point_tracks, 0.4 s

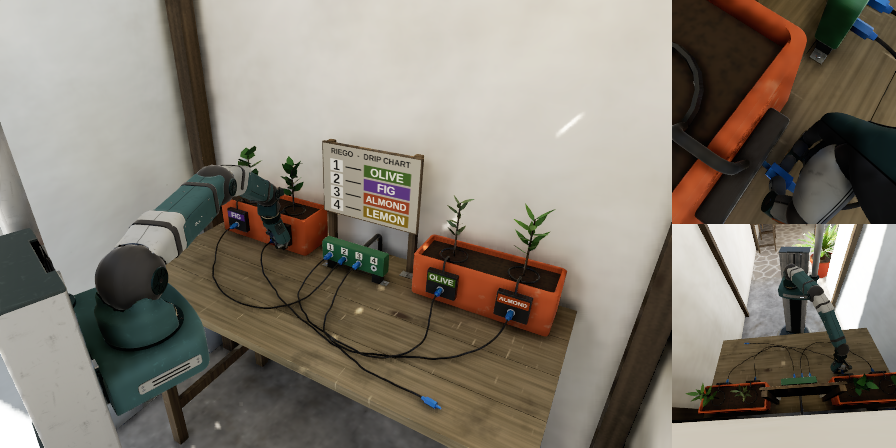R -220 63 1605, -41 38 83, 65 76 -2, 4, tips 20 33 107, 18 57 108, 6 46 62. Base. Camera 847, -1 -89 -46
0: (283.3, 228.3, 1.505)
1: (270.3, 238.3, 1.605)
2: (274.6, 243.4, 1.604)
3: (0.020, 0.033, 0.107)
4: (0.018, 0.057, 0.108)
5: (0.006, 0.046, 0.062)
base: (0.000, 0.000, 0.000)

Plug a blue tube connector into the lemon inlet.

0: (283.8, 227.8, 1.507)
1: (270.9, 238.1, 1.606)
2: (274.7, 242.5, 1.606)
3: (0.021, 0.053, 0.095)
4: (0.022, 0.038, 0.095)
